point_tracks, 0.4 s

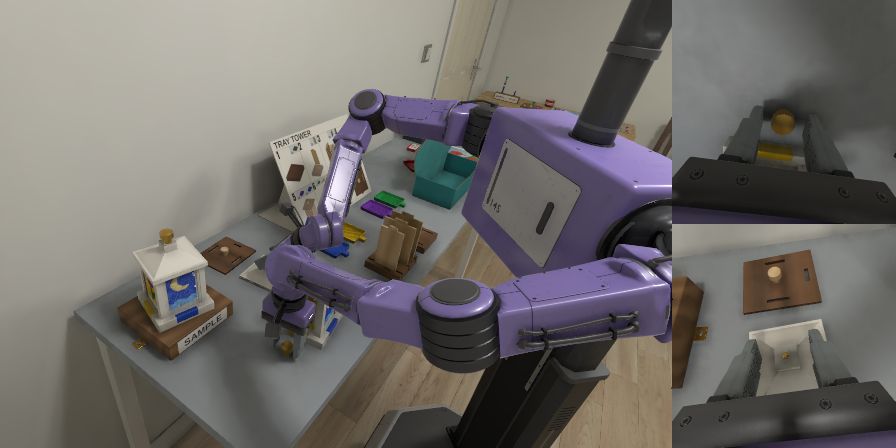R -175 85 1020, -72 33 60, 45 -44 78, 55. L -104 252 831, -11 84 54, -91 -31 29, 46. Base. Camera 694, 11 -84 -53
0: (298.3, 242.0, 0.948)
1: (258.5, 263.6, 0.991)
2: (275.4, 249.0, 1.049)
10: (288.2, 301.3, 0.766)
11: (272.0, 337.0, 0.840)
12: (299.4, 349.4, 0.821)
base: (0.000, 0.000, 0.000)

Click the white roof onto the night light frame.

0: (298.7, 243.7, 0.950)
1: (263.6, 261.2, 1.009)
2: (271.4, 254.4, 1.036)
10: (288.1, 303.8, 0.769)
11: (280.0, 342.7, 0.837)
12: (290.8, 347.7, 0.830)
base: (0.000, 0.000, -0.001)
